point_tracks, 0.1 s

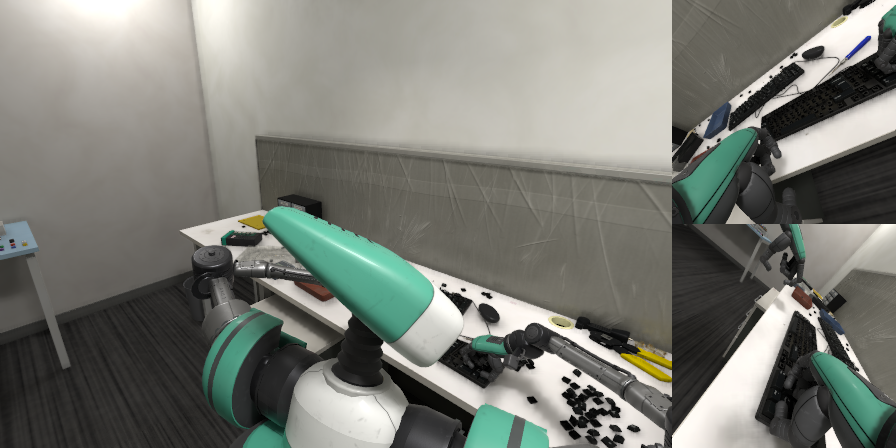R 375 395 927, -7 90 44, -63 -38 68, 9, tips 18 30 106, 18 64 108, 7 43 74, -10 42 63, -22 40 58. L 101 304 1003, 2 95 32, -57 27 -77, 28, tips 16 -17 107, 16 -76 108, 6 -43 75, -10 -40 66, -22 -39 59. Base. Camera 702, -1 -94 -33
0: (487.6, 337.3, 0.875)
1: (480.8, 374.9, 0.917)
2: (470.9, 367.6, 0.937)
3: (0.018, 0.030, 0.106)
4: (0.018, 0.064, 0.108)
5: (0.007, 0.043, 0.074)
6: (-0.010, 0.042, 0.063)
7: (-0.022, 0.040, 0.058)
10: (370.7, 291.7, 0.964)
11: (365.9, 332.7, 0.984)
12: (374.1, 324.3, 1.021)
13: (0.016, -0.017, 0.107)
14: (0.016, -0.076, 0.108)
15: (0.006, -0.043, 0.075)
16: (-0.010, -0.040, 0.066)
17: (-0.022, -0.039, 0.059)
base: (0.000, 0.000, 0.000)

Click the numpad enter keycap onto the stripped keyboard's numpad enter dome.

0: (485.3, 337.5, 0.878)
1: (478.8, 375.0, 0.920)
2: (468.8, 367.6, 0.940)
3: (0.018, 0.030, 0.107)
4: (0.017, 0.064, 0.108)
6: (-0.010, 0.041, 0.064)
7: (-0.021, 0.040, 0.059)
10: (370.8, 291.7, 0.964)
11: (366.0, 332.7, 0.985)
12: (374.2, 324.4, 1.021)
14: (0.017, -0.075, 0.108)
15: (0.006, -0.043, 0.074)
17: (-0.021, -0.039, 0.059)
